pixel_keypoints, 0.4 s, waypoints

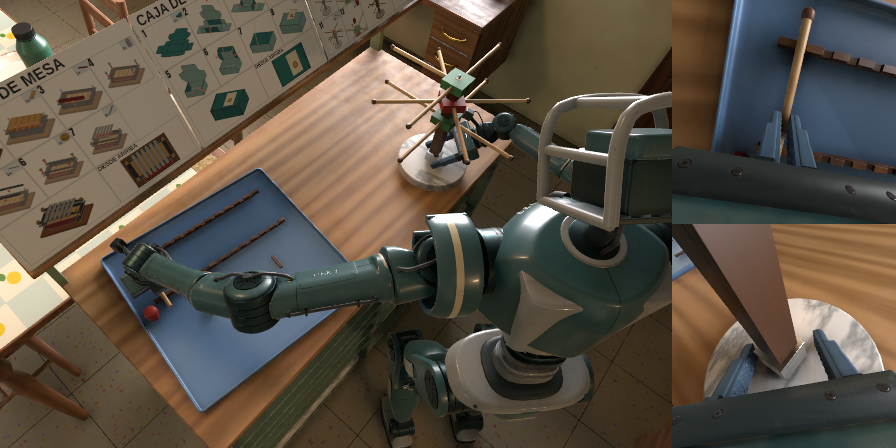R 277 -200 1397, -87 31 37, -8 -84 53, 67. L -432 142 1158, -23 32 92, 77 -53 37, 9. Base. Camera 1916, 4 -54 -84

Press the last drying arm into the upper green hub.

R633379512596422515591388515 L315565470326579472318586475 B500500500
